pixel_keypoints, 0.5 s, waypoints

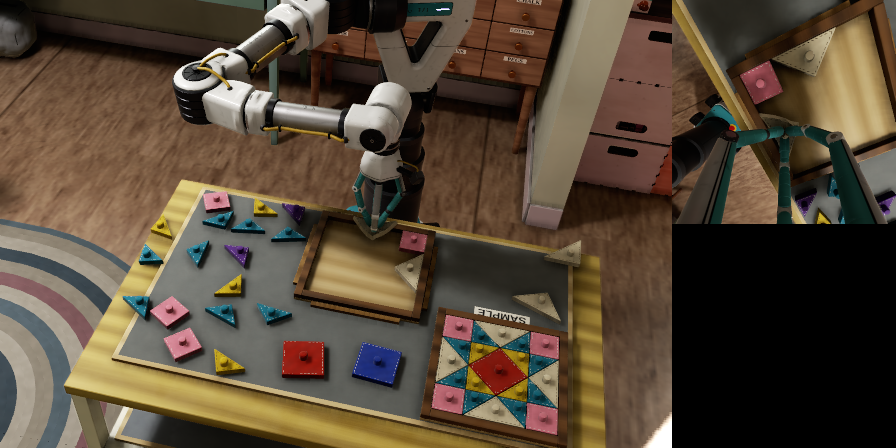R 82 0 1623, -4 72 69, -92 24 -30, 3, tips 0 -7 200, 6 5 200, -7 5 200. Base. Camera 1992, 5 -72 -69

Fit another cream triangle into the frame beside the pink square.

R542439507544501508530506506t500516494i481488491m518488492 B500501500
